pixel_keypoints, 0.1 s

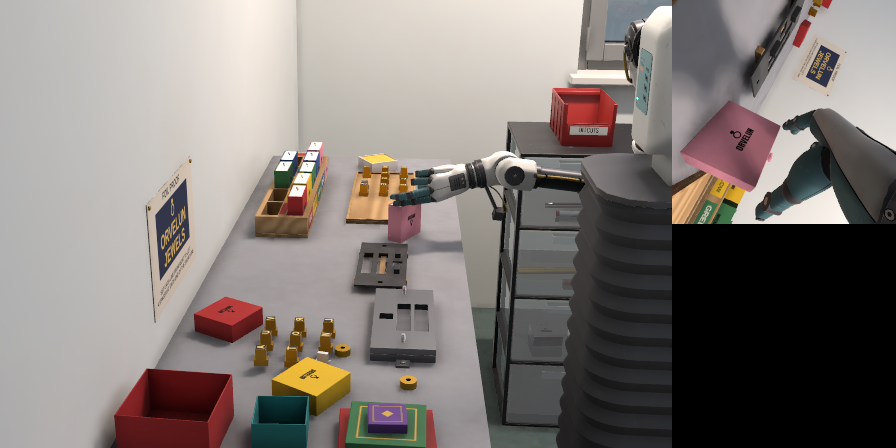R 170 -71 2062, -80 6 59, -55 28 -78, 96, tips 16 -13 123, 23 104 125, 7 107 125, -10 40 66, -21 39 59. Base. Camera 738, 0 -94 -34

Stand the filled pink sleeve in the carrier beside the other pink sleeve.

R619431496584429495561447497t499509502i500492501m500491500r500500499l500500500 B500500500
